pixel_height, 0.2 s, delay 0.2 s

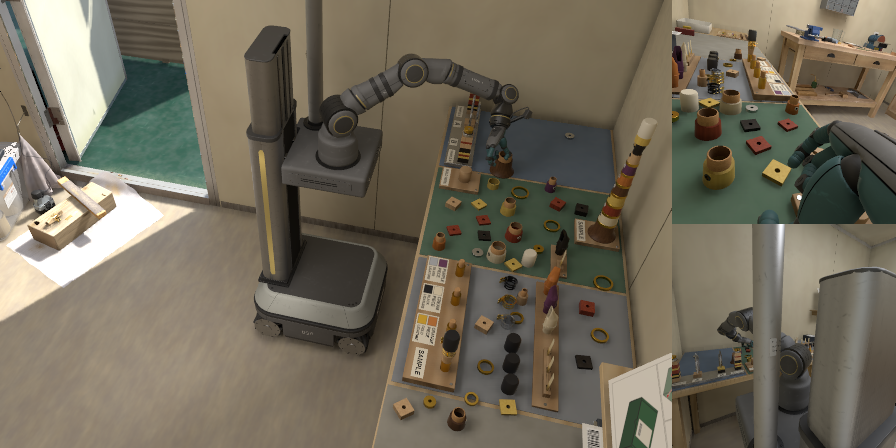R 521 1218 1508, 31 83 -46, -78 -6 -62, 29, tips 13 11 90, 13 68 92, 5 36 62. Base. Camera 1318, 0 70 71, 100 -1 0

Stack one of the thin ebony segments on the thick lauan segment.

R493204057508535501501t500500500i500500500m500500500 B500500500
